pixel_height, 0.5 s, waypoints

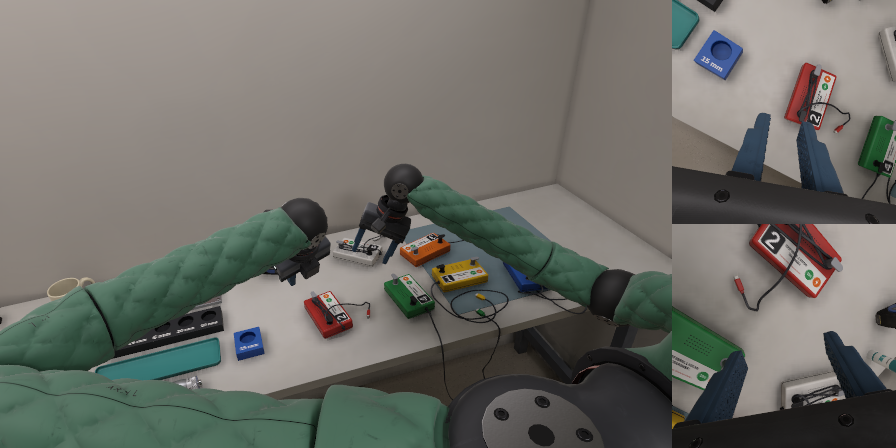R 30 687 929, -38 92 6, -90 -39 20, 70. L -127 605 757, -17 88 44, 83 -12 55, 26. Camera 845, -4 54 84, 100 8 0

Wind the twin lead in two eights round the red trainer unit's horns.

R346266129527468483518 L282282259499503505500
